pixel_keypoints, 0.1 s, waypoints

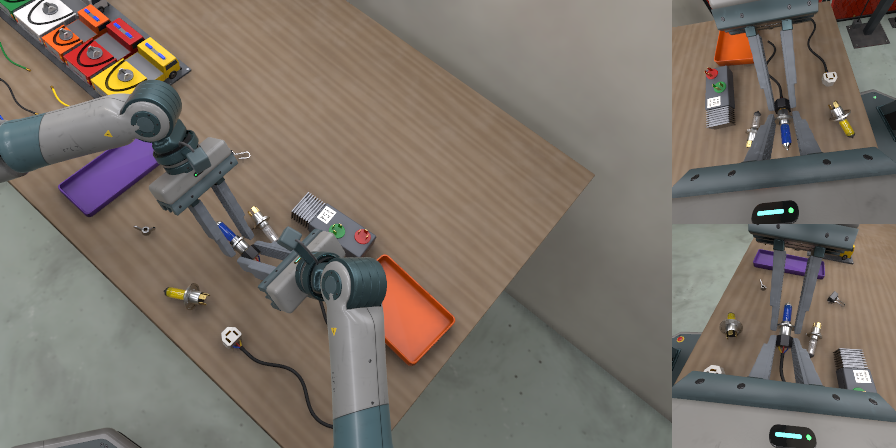R -136 54 1004, -62 -10 78, 63 -65 42, 29. L -166 27 1008, 37 73 58, -63 65 -42, 33. Camera 973, 10 -47 -88

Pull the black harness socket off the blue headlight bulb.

R461562502416555507424542495 L364437502389532504407507500
